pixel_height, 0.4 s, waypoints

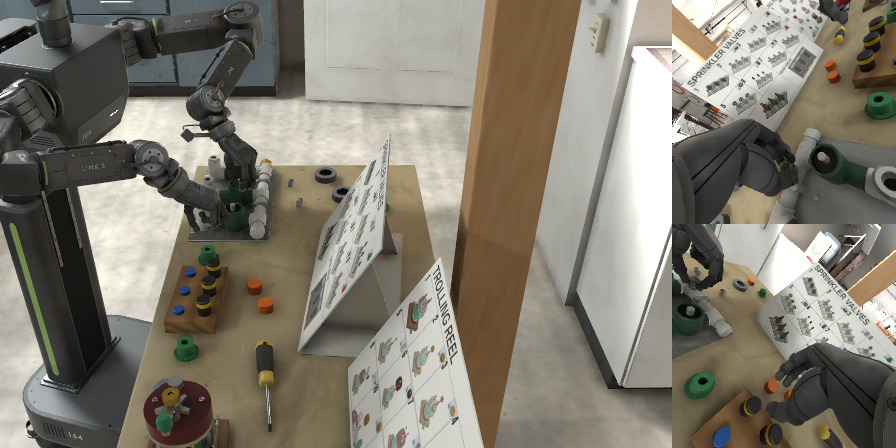R -260 842 1222, 0 100 0, 98 0 21, 27, tips 12 20 105, 20 59 105, 6 59 105, -9 34 56, -18 33 50. L -219 890 1465, 1 100 0, -84 1 54, 9, tips 12 -28 104, 20 -48 105, 5 -52 105, -8 -36 47, -18 -35 43. Base. Camera 995, 0 56 83, 100 -1 0

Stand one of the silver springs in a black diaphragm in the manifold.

R205225153500500500501t500500500i500501500r500500500l500500500 L230195094500500500491t500491497i499503499m500506497r500500500l500500500 B500500500
